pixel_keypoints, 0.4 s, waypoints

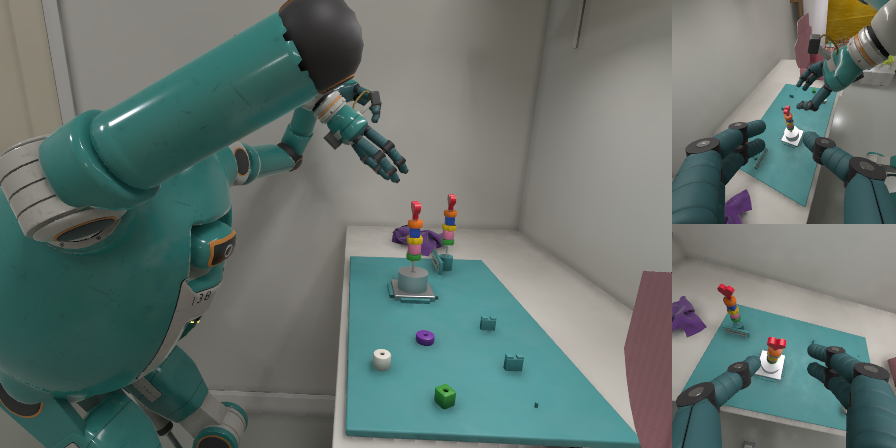R 102 -98 720, 70 69 18, 18 7 -98, 51, tips 0 -34 145, 12 33 146, -12 34 147. L 60 -244 870, 42 71 -57, -91 30 -29, 40, tips 0 29 146, 12 -28 147, -12 -28 147. Base. Camera 362, 2 -96 -27

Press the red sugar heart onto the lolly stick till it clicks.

R532378527568445523580445534t500503500i500497500m500497500 L503298500515342501536334499t500500500i500500500m500500500
